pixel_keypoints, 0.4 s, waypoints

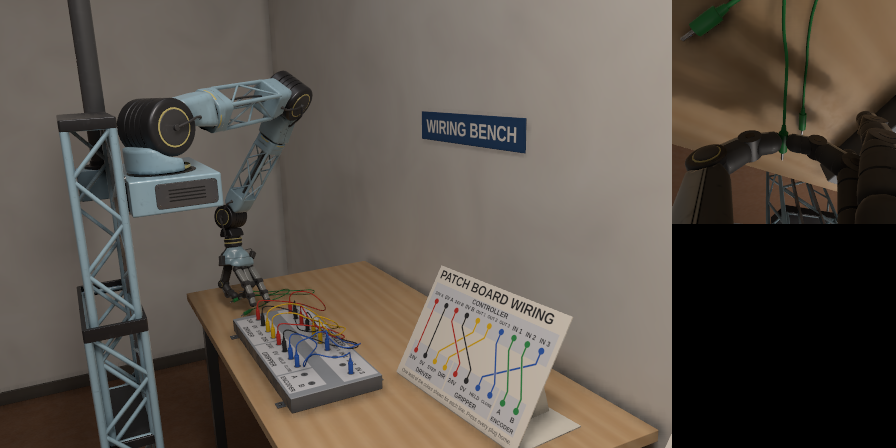R -328 250 2034, 8 100 4, 80 -4 -59, 5, tips 0 -15 158, 30 102 174, 0 13 159, -30 96 176. Base. Camera 765, -5 -97 -24

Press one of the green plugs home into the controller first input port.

R401550500402602498406603501t500509495i500500500m500486492r500498501 B500500500
